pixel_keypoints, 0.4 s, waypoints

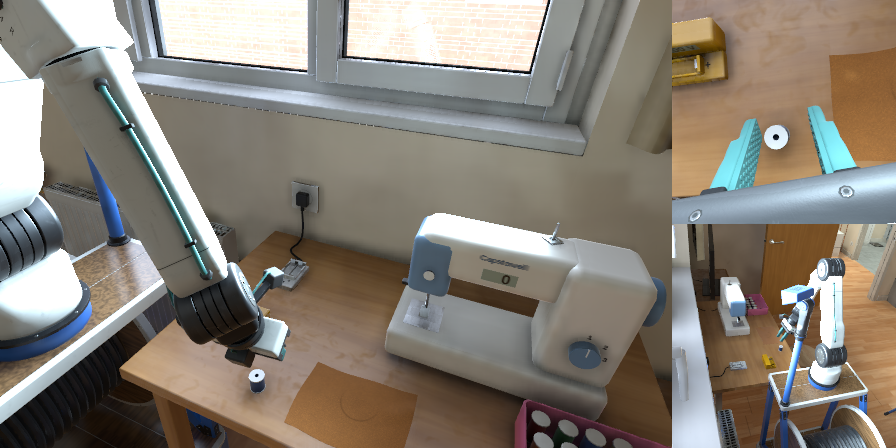R -120 216 661, 12 53 84, 96 17 -24, 42. Camera 611, 4 -87 -49

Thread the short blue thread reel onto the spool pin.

R398678529404699524436712525
